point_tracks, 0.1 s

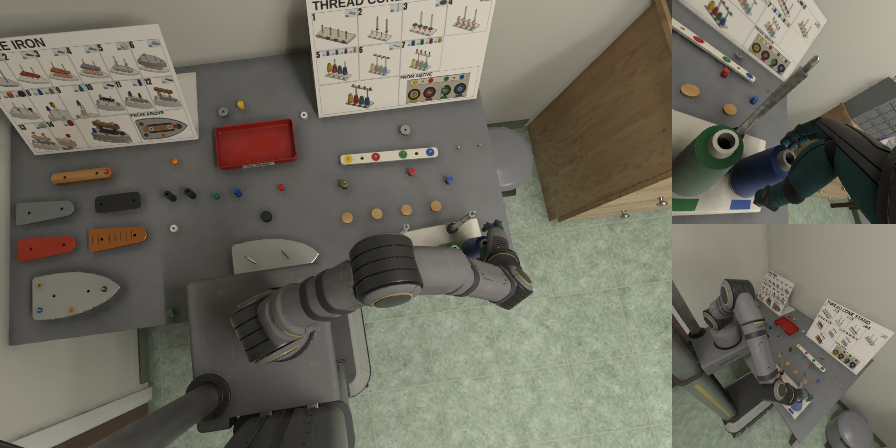R 331 47 1002, 0 19 98, 32 -93 19, 62, tips 13 2 104, 18 76 106, 3 77 105. Base. Camera 1095, 0 -20 -98
0: (501.8, 235.1, 0.884)
1: (477.2, 261.3, 0.994)
2: (486.8, 227.0, 1.010)
3: (0.013, 0.002, 0.104)
4: (0.018, 0.076, 0.106)
5: (0.003, 0.077, 0.105)
base: (0.000, 0.000, 0.000)

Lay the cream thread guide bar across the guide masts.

0: (512.1, 226.0, 0.844)
1: (486.2, 252.2, 0.955)
2: (494.1, 220.8, 0.969)
3: (0.013, 0.007, 0.104)
4: (0.018, 0.067, 0.106)
5: (0.003, 0.072, 0.105)
